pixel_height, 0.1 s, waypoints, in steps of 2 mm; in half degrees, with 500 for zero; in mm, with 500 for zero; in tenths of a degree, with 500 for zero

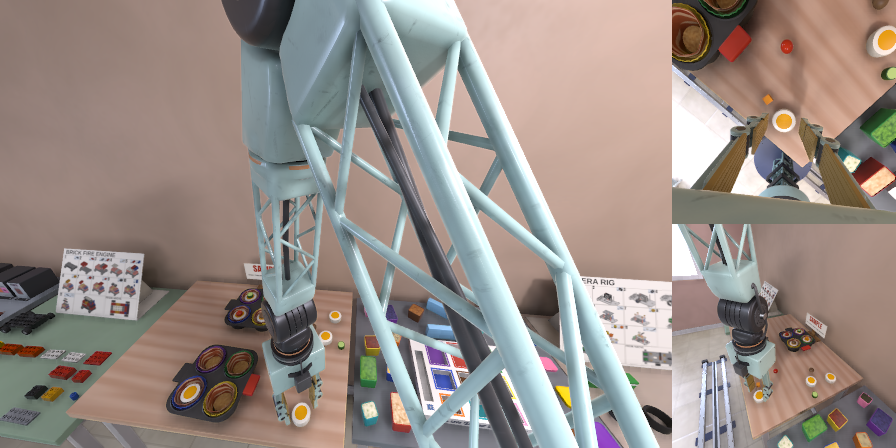R -95 690 326, -1 100 0, 87 0 48, 62. Base. Camera 1597, 0 44 90, 100 0 0

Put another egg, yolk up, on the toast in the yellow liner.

R299404454500501499500 B500500500
